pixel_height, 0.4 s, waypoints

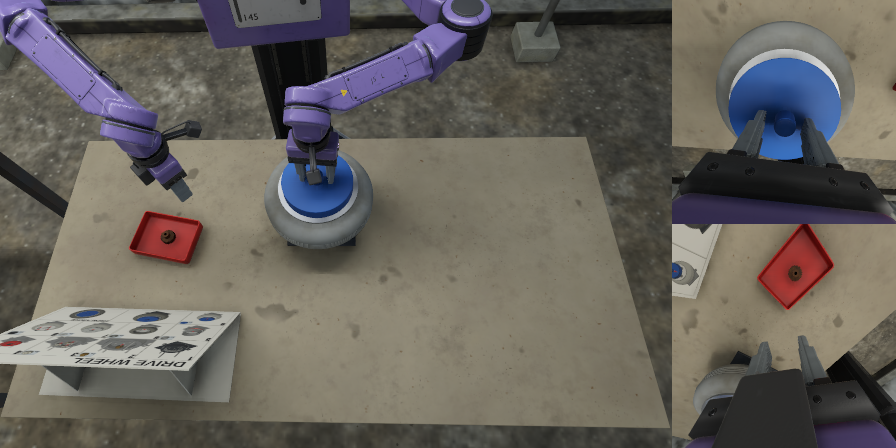R -359 749 436, 0 100 0, -70 0 71, 40. L -66 759 467, 0 100 0, -99 0 11, 50. Base. Camera 957, -3 91 42, 100 3 0

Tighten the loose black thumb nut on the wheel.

R177186207500499500500 L316172205501500500500 B500500500
